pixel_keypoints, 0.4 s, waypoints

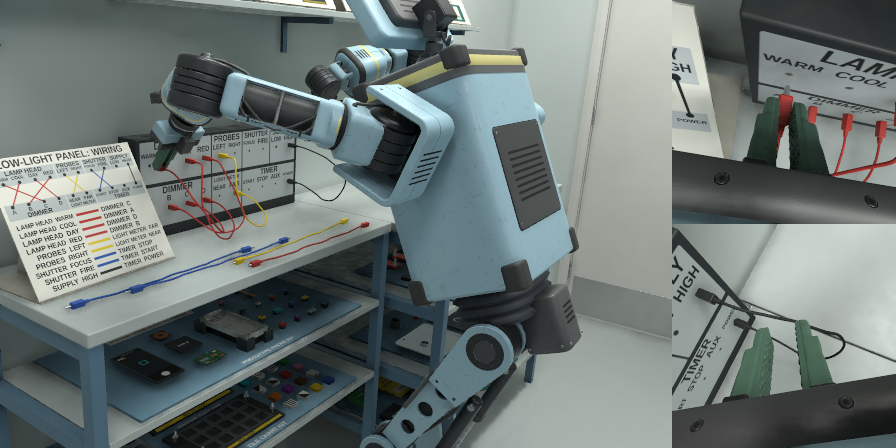R -37 -257 1828, -2 49 87, 100 5 -1, 21. L -408 -142 1509, -53 64 56, 59 -20 79, 11. Base. Camera 1338, 5 -96 -27

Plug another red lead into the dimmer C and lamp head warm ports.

R486322500 L344353502327407499320408505 B500500500
